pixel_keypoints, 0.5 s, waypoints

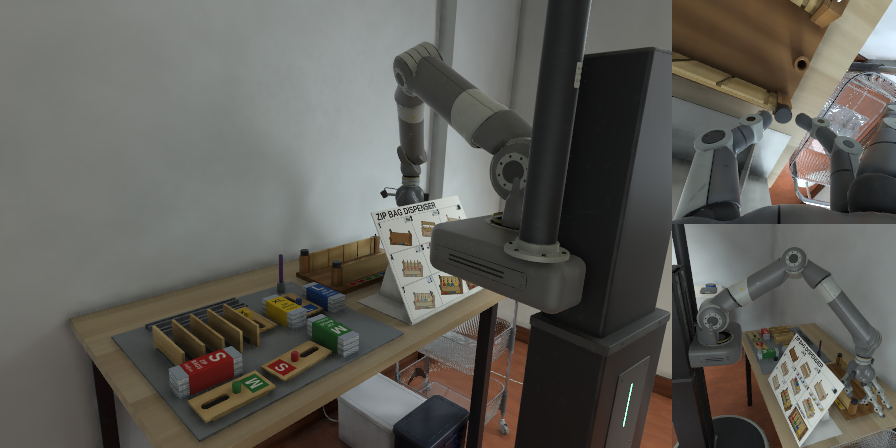R 249 37 1460, 0 96 28, 43 -25 87, 31, tips 0 -28 176, 30 125 157, 0 26 178, -30 125 157. Base. Camera 493, 2 -97 -24

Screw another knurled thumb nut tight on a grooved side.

R572465500570518505573513496t500508500i500499500m500491500r500500500 B500500500
